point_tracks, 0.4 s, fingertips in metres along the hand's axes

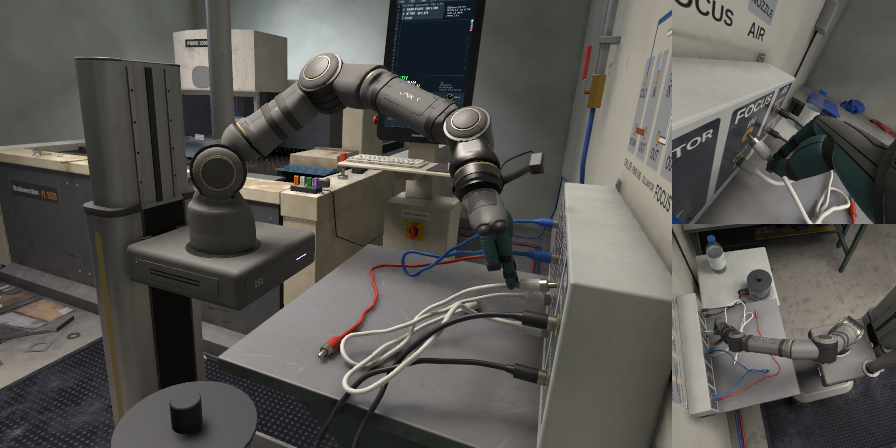R 207 65 528, 27 96 1, -41 13 -90, 0, tips 15 30 105, 14 44 106, 5 37 55. Base. Camera 318, 3 -96 -28
0: (481.3, 180.9, 0.527)
1: (508.2, 275.5, 0.537)
2: (507.1, 279.4, 0.519)
3 thumb: (0.015, 0.030, 0.105)
4 index: (0.014, 0.044, 0.106)
5 middle: (0.005, 0.037, 0.055)
base: (0.000, 0.000, 0.000)

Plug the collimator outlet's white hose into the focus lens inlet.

0: (503.2, 168.3, 0.504)
1: (510.4, 268.0, 0.528)
2: (511.7, 272.4, 0.510)
3 thumb: (0.013, 0.040, 0.102)
4 index: (0.016, 0.034, 0.103)
5 middle: (0.005, 0.037, 0.057)
